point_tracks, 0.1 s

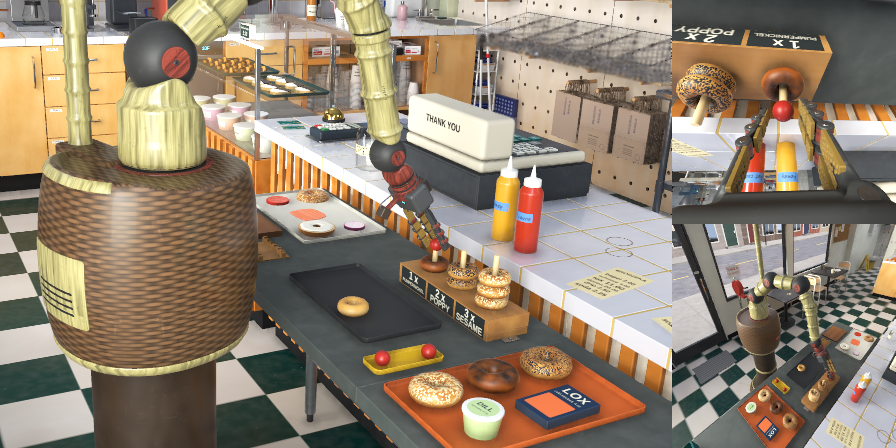R 238 36 2095, 45 69 57, -56 -29 78, 44. Base. Camera 1674, 4 -94 -33
0: (414.9, 202.7, 2.026)
1: (443.5, 242.1, 2.070)
2: (426.2, 233.9, 2.120)
base: (0.000, 0.000, 0.000)

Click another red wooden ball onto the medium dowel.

0: (413.7, 200.5, 2.021)
1: (442.5, 240.0, 2.064)
2: (425.1, 231.9, 2.114)
